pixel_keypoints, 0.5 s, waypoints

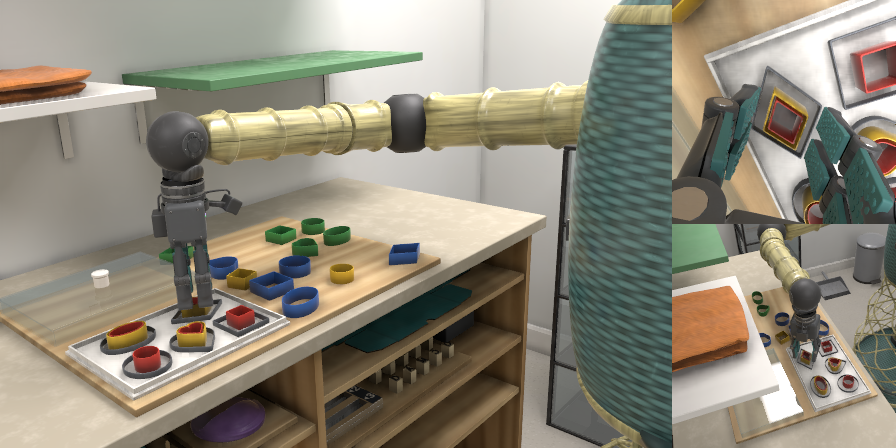R -218 101 1040, 4 95 31, 19 30 -93, 51. Camera 469, -4 -95 -31

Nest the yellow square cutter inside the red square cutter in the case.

R378447559393541555379565558
